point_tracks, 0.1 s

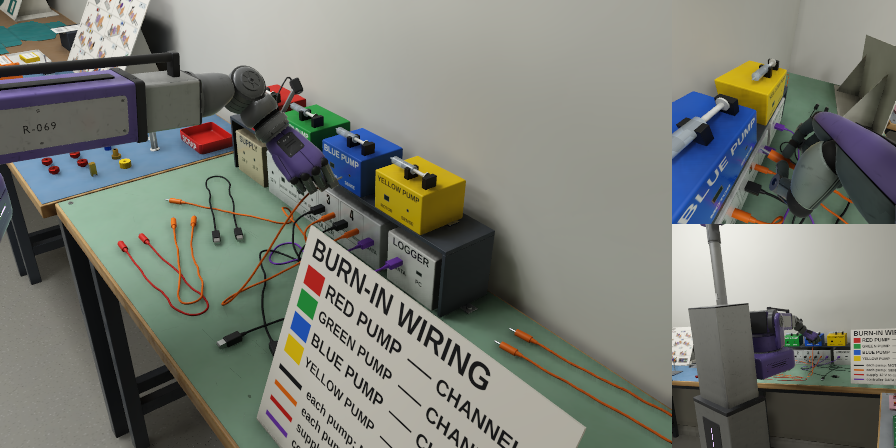R -17 -68 1229, 37 61 70, 54 47 -70, 0, tips 19 37 104, 19 57 104, 7 33 70, -8 29 64, -17 31 56. Base. Camera 1530, -1 -86 -51
0: (298.7, 140.4, 1.146)
1: (322.7, 183.6, 1.236)
2: (328.4, 188.3, 1.222)
3: (0.019, 0.037, 0.104)
4: (0.019, 0.057, 0.104)
5: (0.007, 0.033, 0.070)
6: (-0.008, 0.029, 0.064)
7: (-0.017, 0.031, 0.056)
base: (0.000, 0.000, 0.000)

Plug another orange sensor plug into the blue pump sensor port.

0: (298.8, 140.5, 1.146)
1: (322.6, 183.7, 1.237)
2: (328.5, 188.5, 1.222)
3: (0.019, 0.040, 0.102)
4: (0.020, 0.054, 0.102)
5: (0.007, 0.033, 0.072)
6: (-0.009, 0.029, 0.064)
7: (-0.016, 0.031, 0.058)
